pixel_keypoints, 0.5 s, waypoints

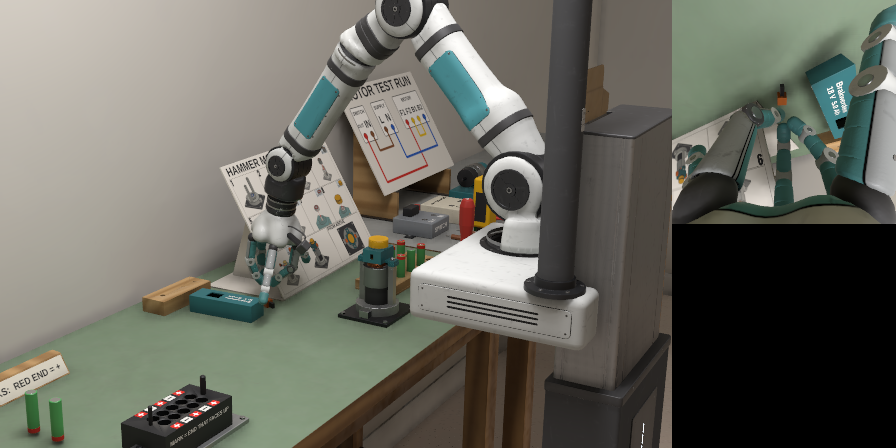R -136 109 2102, -18 90 39, -92 -29 25, 7, tips 0 -11 146, 111 -36 131, 8 9 146, -7 9 146, -111 -36 130. Base. Camera 1594, 0 -96 -27

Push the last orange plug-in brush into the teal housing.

R434518510443604502428601504t500500500i502499498m499500500r501501500l499500499 B500500500
